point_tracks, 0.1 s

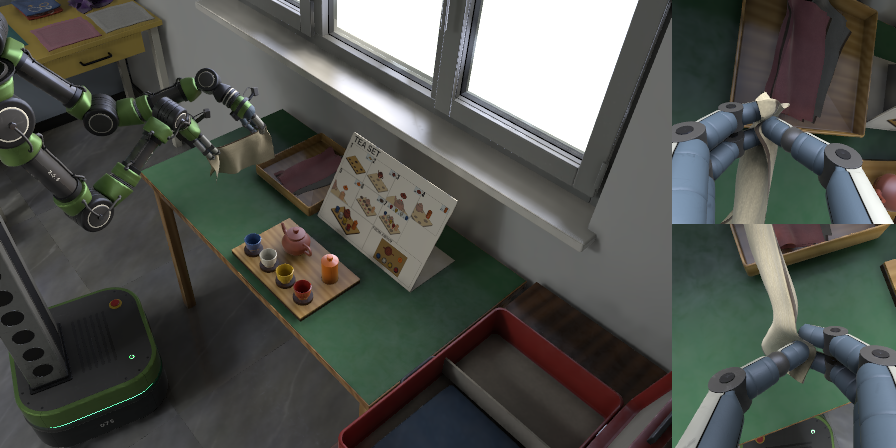R -394 -233 1921, 48 53 70, 44 55 -71, 0, tips 0 11 138, 12 20 145, -12 22 145. L -239 -301 1983, 50 55 67, 65 27 -71, 0, tips 0 -9 139, 12 -21 145, -12 -20 144. Base. Camera 1338, 0 -73 -69
0: (186.1, 125.4, 1.837)
1: (209.9, 148.2, 1.928)
2: (211.7, 151.1, 1.914)
3: (0.000, 0.011, 0.138)
4: (0.012, 0.020, 0.145)
5: (-0.012, 0.022, 0.145)
10: (239.9, 106.1, 1.903)
11: (263.9, 131.6, 1.976)
12: (260.4, 130.6, 1.990)
13: (0.000, -0.009, 0.139)
14: (0.012, -0.021, 0.145)
15: (-0.012, -0.020, 0.144)
base: (0.000, 0.000, 0.000)

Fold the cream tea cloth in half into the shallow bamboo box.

0: (185.8, 125.5, 1.837)
1: (209.6, 148.3, 1.928)
2: (211.4, 151.2, 1.914)
3: (0.000, 0.022, 0.131)
4: (0.012, 0.005, 0.140)
5: (-0.012, 0.006, 0.140)
10: (240.1, 106.1, 1.903)
11: (264.0, 131.6, 1.976)
12: (260.5, 130.6, 1.990)
13: (0.000, -0.021, 0.131)
14: (0.012, -0.008, 0.140)
15: (-0.012, -0.006, 0.140)
